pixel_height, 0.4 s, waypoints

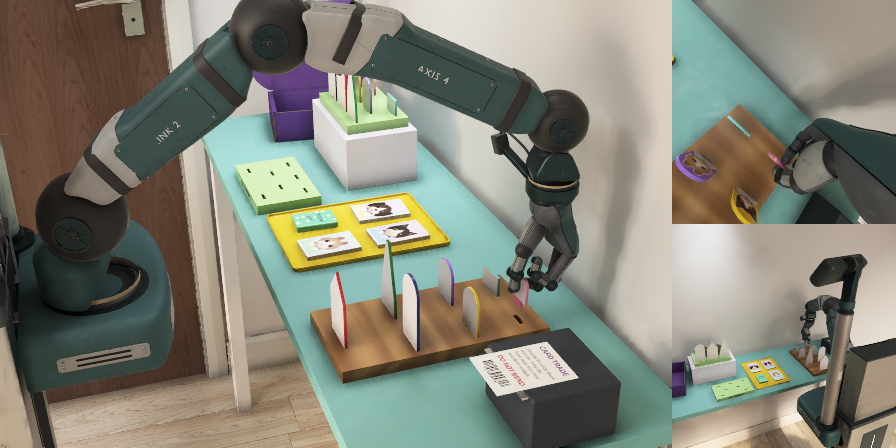R 216 643 1061, -57 80 -18, 76 60 24, 0, tips 17 46 120, 18 59 108, 6 43 74. Base. Camera 714, -2 45 89, 100 4 0

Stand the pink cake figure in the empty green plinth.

R485215151500457500500t503507497i500498500m500500500 B500500500
